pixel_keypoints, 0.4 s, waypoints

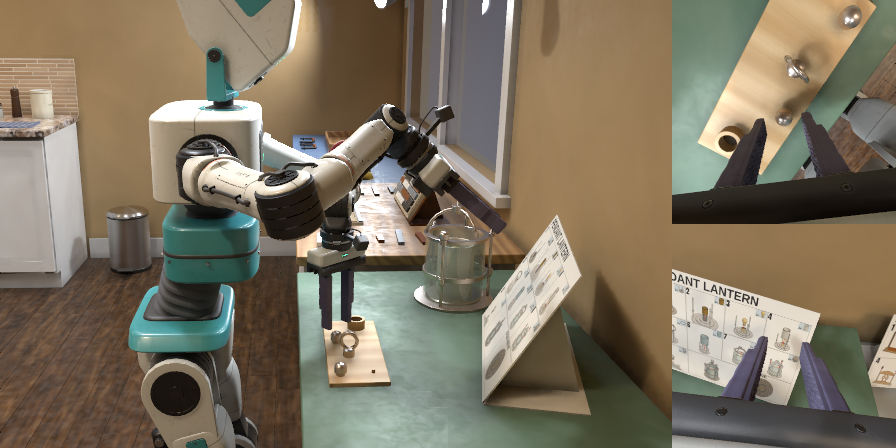R 281 -6 1290, 76 62 18, 1 27 -96, 42. L 1 205 1558, 0 96 27, -72 19 -67, 46. Base. Camera 682, 1 -96 -27

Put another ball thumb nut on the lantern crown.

R607430500 L500585507488669507510656507 B500500500
